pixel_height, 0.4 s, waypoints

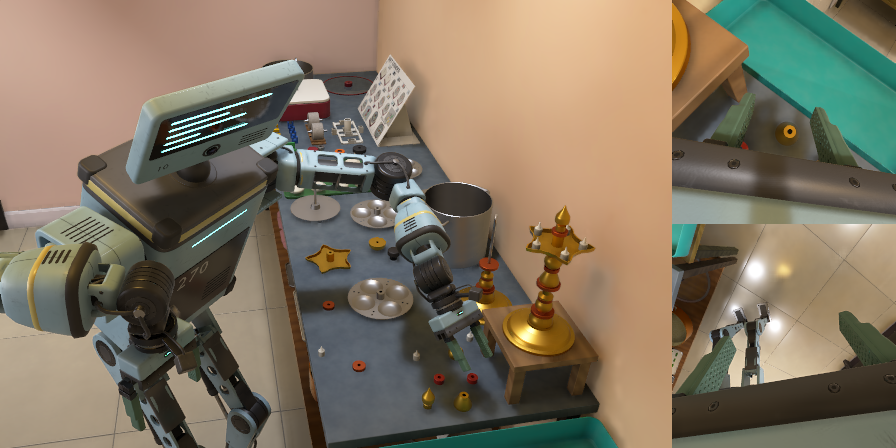R -266 787 727, 0 100 0, -55 0 -84, 110. L 311 1038 1070, 44 69 -57, -80 2 -60, 60. Base. Camera 1169, 0 54 84, 100 0 0

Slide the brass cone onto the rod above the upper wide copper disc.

R166396383 L463383057499520499500 B500500500
